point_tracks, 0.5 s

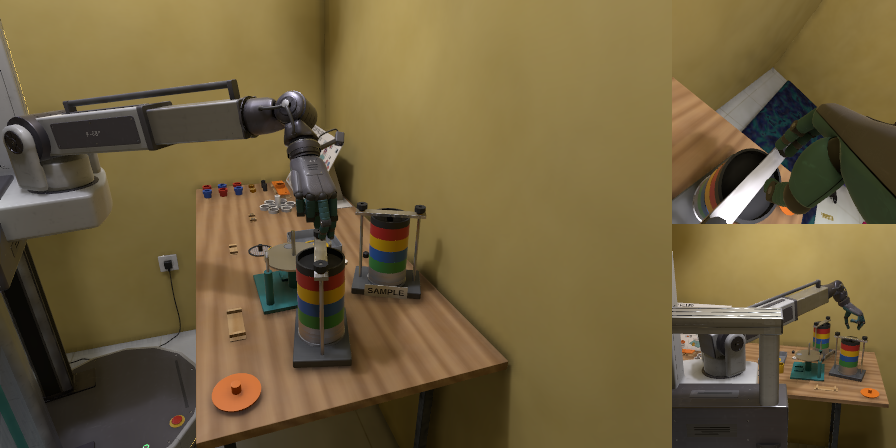R -27 7 771, -1 91 40, 35 38 -86, 37, tips 15 22 122, 23 73 123, 6 73 123, -9 31 78, -18 32 70. Base. Camera 1376, 0 -91 -40
0: (320.8, 166.1, 0.723)
1: (316.6, 220.9, 0.795)
2: (325.9, 232.3, 0.747)
3: (0.015, 0.022, 0.122)
4: (0.023, 0.073, 0.123)
5: (0.006, 0.073, 0.123)
6: (-0.009, 0.031, 0.078)
7: (-0.018, 0.032, 0.070)
base: (0.000, 0.000, 0.000)

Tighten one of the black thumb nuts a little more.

0: (318.8, 163.2, 0.741)
1: (310.5, 218.0, 0.809)
2: (328.8, 226.7, 0.770)
4: (0.023, 0.074, 0.123)
7: (-0.018, 0.033, 0.071)
